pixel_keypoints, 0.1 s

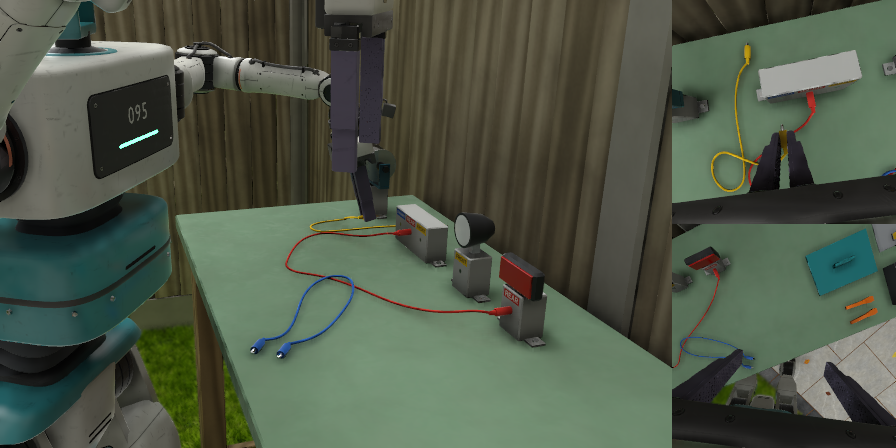R 24 -86 774, -1 95 32, -23 31 -92, 128. L 63 -22 1434, 22 90 38, 27 32 -91, 11. Base. Camera 1350, 1 -95 -32

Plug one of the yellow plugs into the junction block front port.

R524211500 L527408470542496474538491468 B500500500
